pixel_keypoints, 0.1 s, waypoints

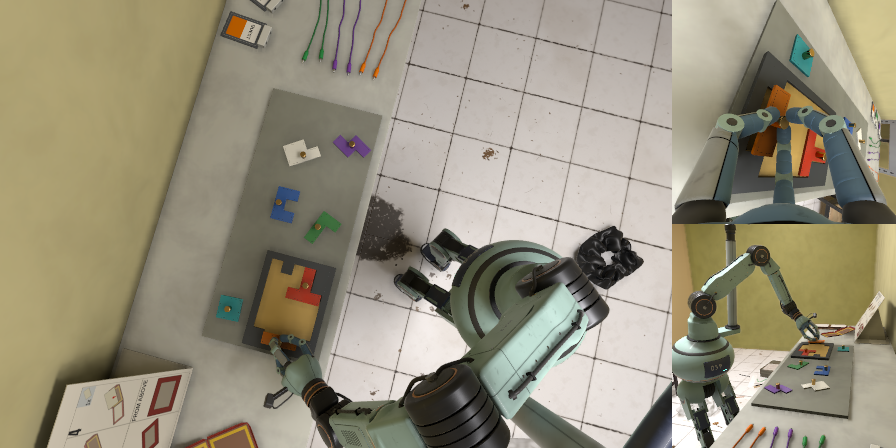R -141 294 938, -59 -44 67, 33 -90 -30, 11, tips 0 -14 147, 10 5 146, -13 8 147. Camera 1023, 0 -10 -100

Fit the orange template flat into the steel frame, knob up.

R468728503441681501443671505t500506498i495497497m508494496
